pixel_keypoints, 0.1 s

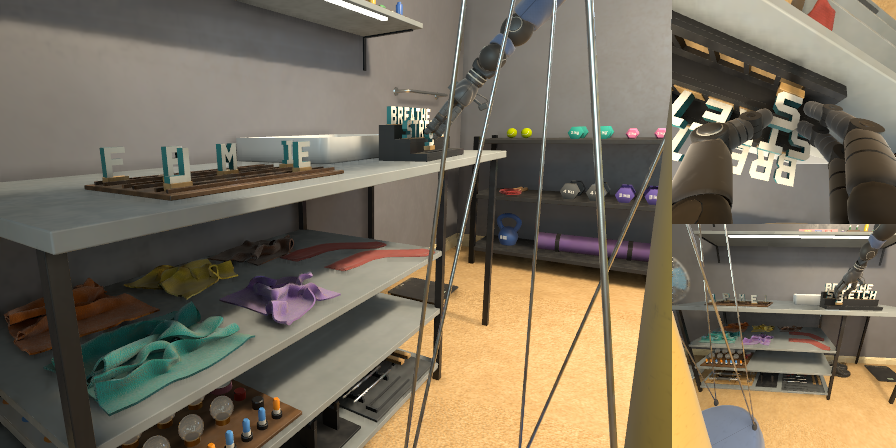R 318 -305 1432, -54 70 46, -28 36 -89, 36, tips 0 -27 176, 15 35 178, -15 28 180. Base. Camera 906, -2 -98 -21

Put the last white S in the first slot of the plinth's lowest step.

R623315501598358497597362506t500509497i500499500m500487496
